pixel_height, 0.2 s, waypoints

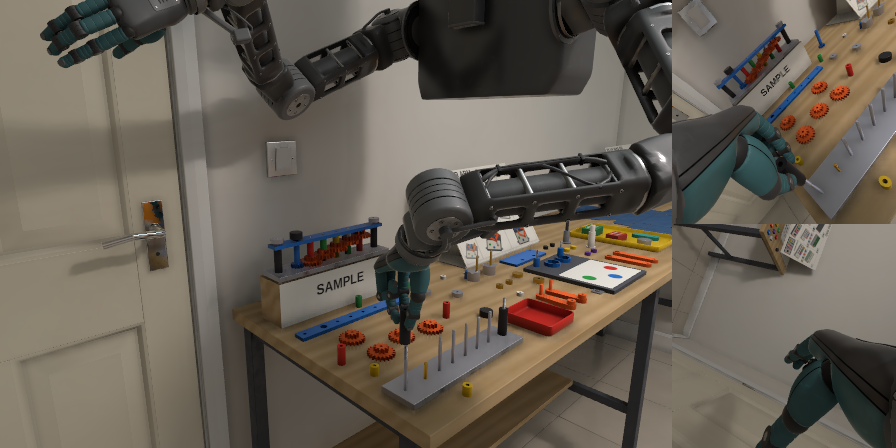R -322 -84 663, -87 44 21, -16 15 -97, 96, tips 15 -12 123, 21 106 124, 4 106 125, -13 107 122. L 101 310 671, 0 100 0, 35 0 -94, 10, tips 15 -34 124, 24 -60 126, 6 -58 124, -10 -42 58. Base. Camera 451, 0 23 97, 100 2 0

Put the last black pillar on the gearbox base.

R094053534 L405316140502500499490t500496499i499504499m500502499r500500500 B500500500
